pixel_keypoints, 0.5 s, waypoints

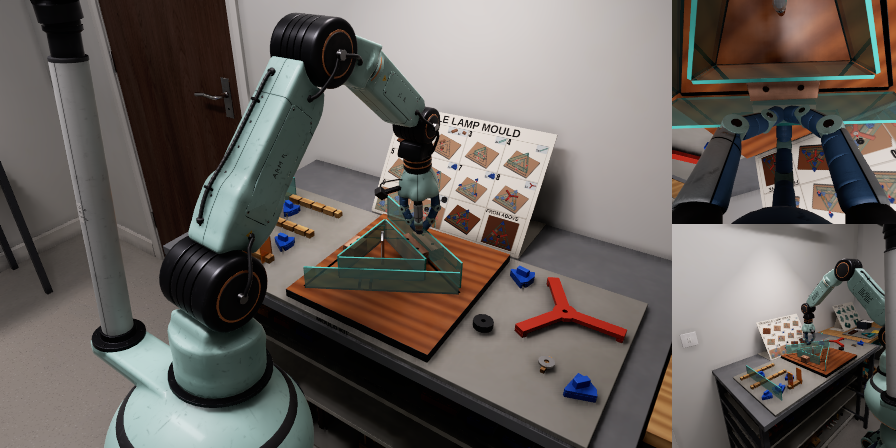R 190 5 1227, 11 83 54, 15 -55 82, 2, tips 0 -8 146, 7 3 147, -10 6 147. Base. Camera 756, -5 -85 -52

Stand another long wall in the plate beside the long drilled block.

R579447509581517511581511506t500506497i492496495m510495495 B500500500
